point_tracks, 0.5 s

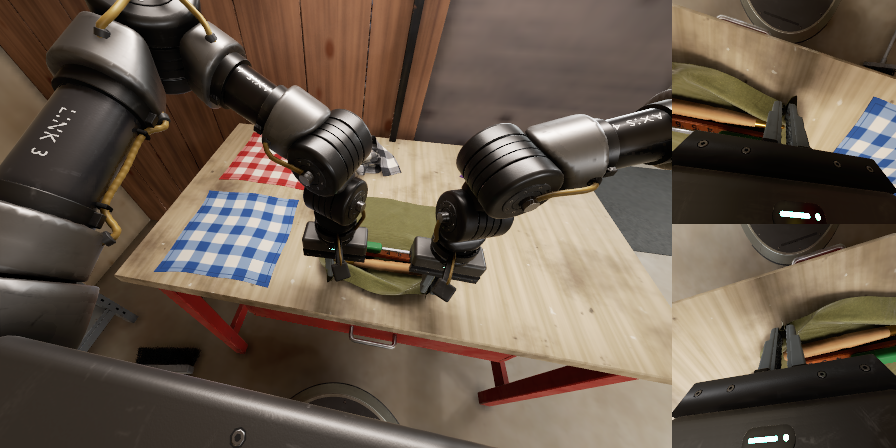R 185 124 506, -1 67 75, -98 -17 14, 9. L -1 96 531, -1 67 75, -99 -11 9, 8. Base. Camera 1339, 0 -64 -77
0: (448.9, 250.3, 0.416)
1: (435.6, 287.1, 0.504)
2: (420.8, 284.2, 0.508)
10: (334.6, 232.1, 0.441)
11: (327.7, 268.1, 0.532)
12: (340.9, 269.7, 0.529)
base: (0.000, 0.000, 0.000)

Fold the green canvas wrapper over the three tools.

0: (449.5, 225.4, 0.429)
1: (436.2, 268.8, 0.511)
2: (423.1, 266.4, 0.514)
10: (338.5, 209.0, 0.453)
11: (331.0, 251.2, 0.538)
12: (343.1, 252.7, 0.536)
